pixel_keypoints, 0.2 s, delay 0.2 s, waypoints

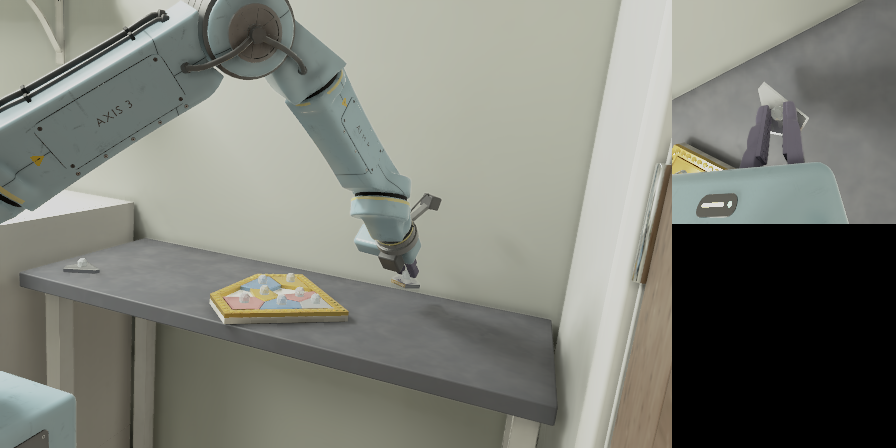R 128 79 926, 32 61 73, 82 19 -53, 14. Camera 329, 9 -97 -20

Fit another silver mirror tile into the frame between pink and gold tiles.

R512490514540556494548560497
